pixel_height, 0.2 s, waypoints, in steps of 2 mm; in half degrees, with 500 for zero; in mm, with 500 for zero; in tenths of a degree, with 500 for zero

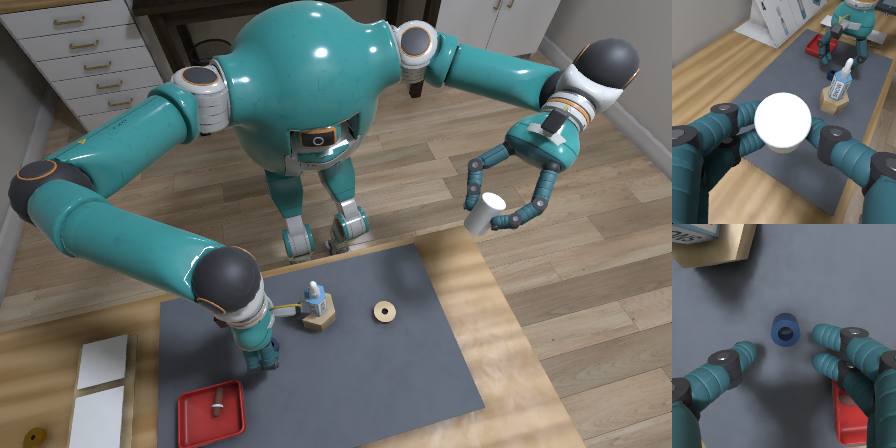R -125 591 161, 0 100 -1, 15 -1 -99, 40, tips 0 -29 146, 12 28 147, -12 29 147. L 202 400 282, -61 51 -60, -70 0 72, 25, tips 0 22 145, 12 -20 146, -12 -20 146. Base. Camera 1496, -1 84 55, 100 1 0

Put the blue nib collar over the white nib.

R269342435500501500501t500500500i500500500m500500500 L486209548500500500485t500476490i500521491m500519493 B500500500
